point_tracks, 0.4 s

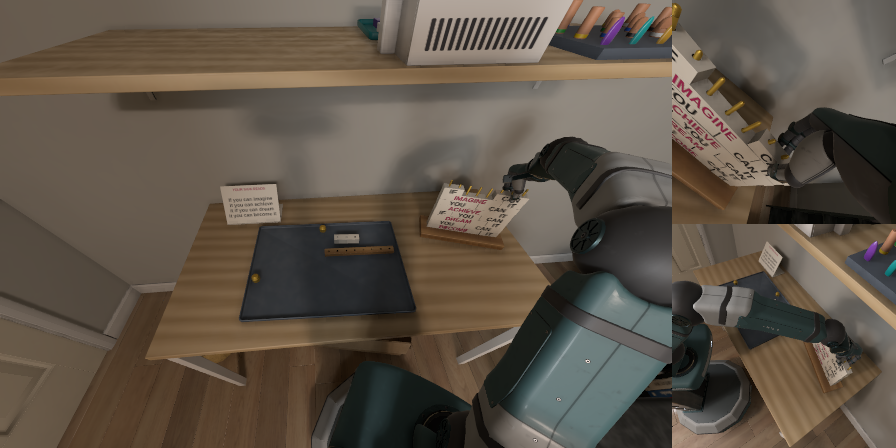R 548 -91 700, 23 67 70, 23 -74 63, 20, tips 15 29 124, 24 64 126, 6 64 125. Base. Head 26 49. Camera 1437, 0 -66 -75
0: (523.9, 160.5, 0.616)
1: (511.9, 198.1, 0.688)
2: (508.6, 189.8, 0.713)
3: (0.015, 0.029, 0.124)
4: (0.024, 0.064, 0.126)
5: (0.006, 0.064, 0.125)
base: (0.000, 0.000, 0.000)
head: (0.445, 0.848)

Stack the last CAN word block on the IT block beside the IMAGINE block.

0: (524.1, 160.2, 0.615)
1: (512.3, 198.7, 0.685)
2: (508.4, 188.8, 0.714)
3: (0.015, 0.024, 0.124)
4: (0.024, 0.068, 0.126)
5: (0.007, 0.068, 0.125)
